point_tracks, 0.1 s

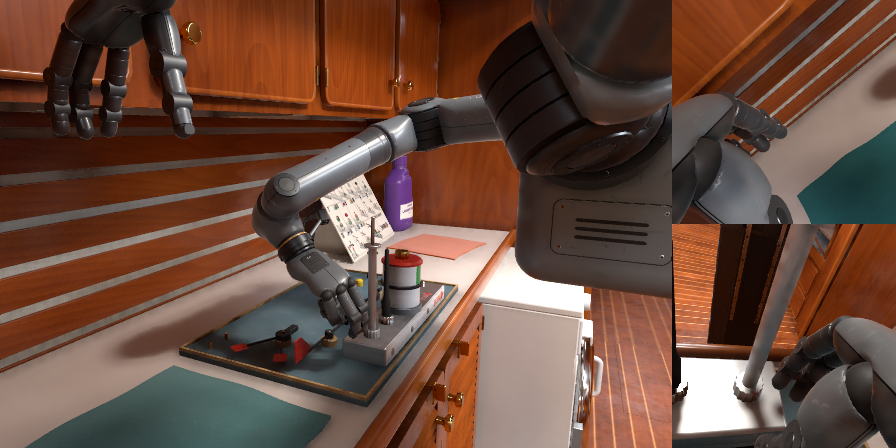R 19 164 806, 29 91 31, 55 11 -83, 39, tips 17 19 123, 26 74 125, 6 75 124, -13 40 67. L -182 -92 436, 0 98 20, 87 10 -49, 96, tips 17 13 122, 29 -106 123, 6 -107 125, -18 -107 121. Base. Camera 390, -1 -98 -20
0: (325.3, 257.6, 0.769)
1: (336.7, 315.6, 0.831)
2: (356.5, 325.5, 0.782)
3: (0.017, 0.019, 0.123)
4: (0.026, 0.074, 0.125)
5: (0.006, 0.075, 0.124)
6: (-0.013, 0.040, 0.067)
10: (123.2, -20.2, 0.412)
11: (180.2, 121.7, 0.407)
12: (95.8, 122.5, 0.464)
13: (0.017, 0.013, 0.122)
14: (0.029, -0.106, 0.123)
15: (0.006, -0.107, 0.125)
16: (-0.018, -0.107, 0.121)
base: (0.000, 0.000, 0.000)

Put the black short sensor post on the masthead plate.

0: (317.4, 250.6, 0.812)
1: (326.9, 305.8, 0.876)
2: (347.0, 314.2, 0.829)
4: (0.026, 0.075, 0.124)
10: (123.6, -20.7, 0.412)
11: (180.4, 121.1, 0.408)
12: (96.2, 121.9, 0.465)
